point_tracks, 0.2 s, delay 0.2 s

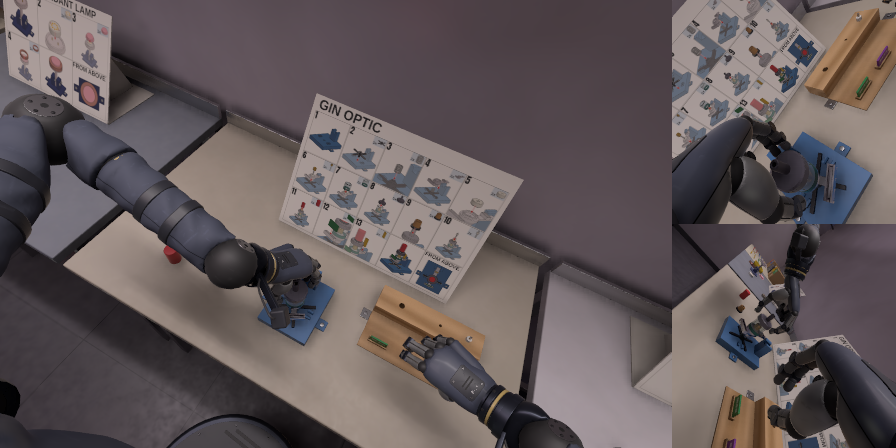R 143 243 606, -25 10 96, -69 -72 -10, 24, tips 15 27 124, 24 66 126, 6 66 126, -10 40 66, -21 39 60. L -84 133 689, -12 57 81, -79 44 -43, 56, tips 15 -11 124, 24 -82 125, 6 -82 125, -10 -40 66, -22 -39 60. Camera 1647, 12 -56 -82
0: (455.1, 382.9, 0.490)
1: (423.7, 367.7, 0.608)
2: (407.3, 351.0, 0.603)
3: (0.015, 0.027, 0.124)
4: (0.024, 0.066, 0.126)
5: (0.006, 0.066, 0.126)
6: (-0.010, 0.040, 0.066)
7: (-0.021, 0.039, 0.060)
10: (295.4, 259.8, 0.592)
11: (277.5, 298.5, 0.673)
12: (309.1, 278.8, 0.706)
13: (0.015, -0.011, 0.124)
14: (0.024, -0.082, 0.125)
15: (0.006, -0.082, 0.125)
16: (-0.010, -0.040, 0.066)
17: (-0.022, -0.039, 0.060)

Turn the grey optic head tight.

0: (455.3, 382.9, 0.490)
1: (423.8, 367.6, 0.608)
2: (407.6, 351.1, 0.604)
4: (0.024, 0.066, 0.125)
7: (-0.021, 0.039, 0.059)
10: (296.1, 260.1, 0.592)
11: (291.4, 306.2, 0.667)
12: (297.6, 271.4, 0.712)
15: (0.006, -0.081, 0.125)
17: (-0.021, -0.039, 0.059)
